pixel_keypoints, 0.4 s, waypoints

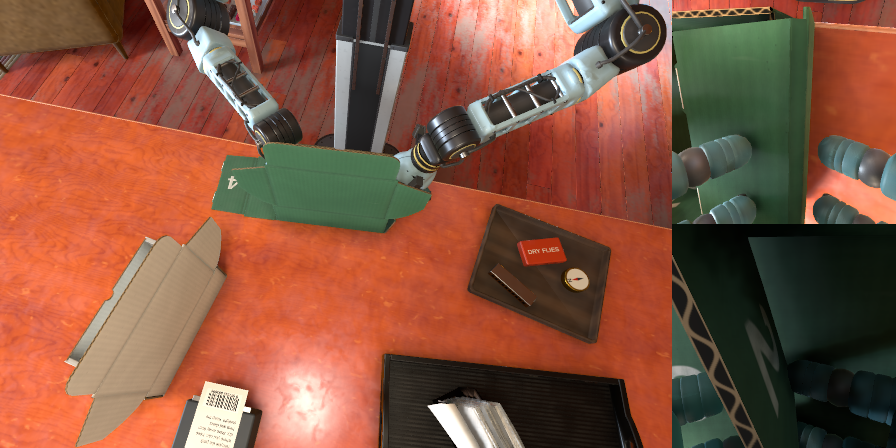R -108 -76 841, -2 40 92, 99 13 -4, 0, tips 19 -6 108, 19 8 108, -19 7 107, -19 -8 106. L 118 -75 775, -33 32 89, 93 25 26, 31, tips 19 24 109, 19 -24 109, -19 -23 108, -19 24 109. Base. Camera 744, 2 -39 -92

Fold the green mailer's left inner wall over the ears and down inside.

R448416514450454513458456513t500504497i500493495m500494497r500506497 L580408503558451501540441501t500499500i500500500m500498501r500501501 B500500500
